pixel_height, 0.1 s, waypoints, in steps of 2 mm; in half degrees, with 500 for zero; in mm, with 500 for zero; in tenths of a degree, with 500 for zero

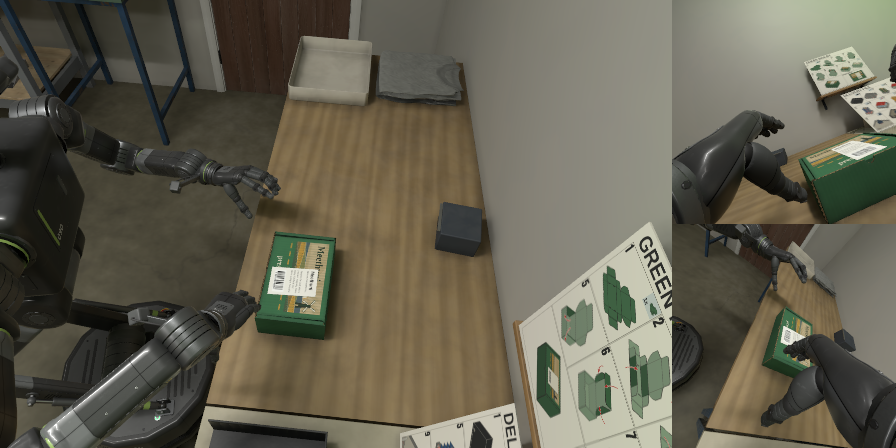R -178 829 385, 0 100 0, 27 0 96, 96, tips 15 -10 124, 21 102 126, 4 104 125, -13 105 122, -28 103 103. L -158 868 745, 70 52 -49, -57 82 6, 96, tips 15 11 123, 21 -103 125, 4 -104 126, -13 -104 121, -28 -103 103. Base. Camera 1822, 3 78 62, 100 -4 0

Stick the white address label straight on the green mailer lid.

done
